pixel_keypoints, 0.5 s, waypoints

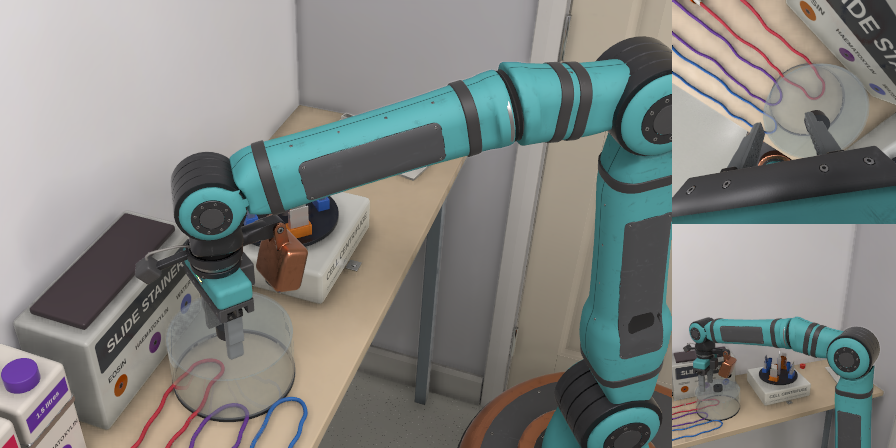R -150 146 1142, 0 80 60, -51 -51 69, 58. Camera 943, 0 -80 -60

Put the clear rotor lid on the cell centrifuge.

R384519544403645542379597540
